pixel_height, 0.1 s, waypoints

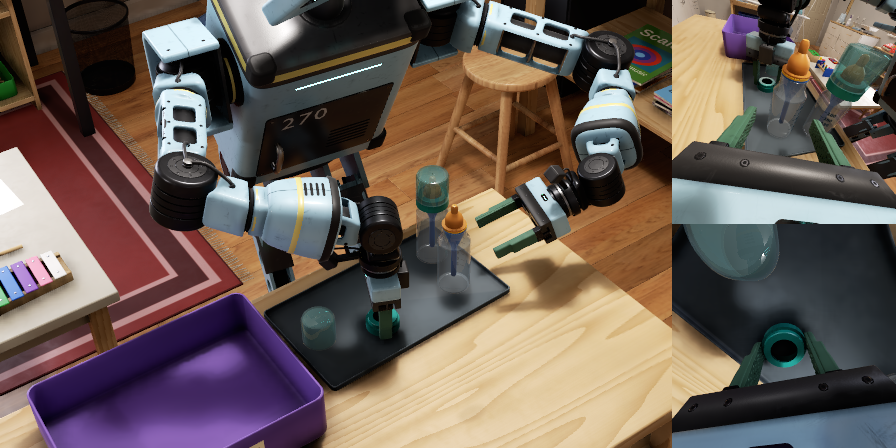R 9 1256 1239, 0 100 0, -14 0 99, 56. L 204 1173 1346, -91 34 -25, -26 0 97, 75. Base. Camera 1277, -4 64 76, 100 6 0

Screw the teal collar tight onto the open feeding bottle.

R395272108500440500498 L485252063499500499500 B500501500
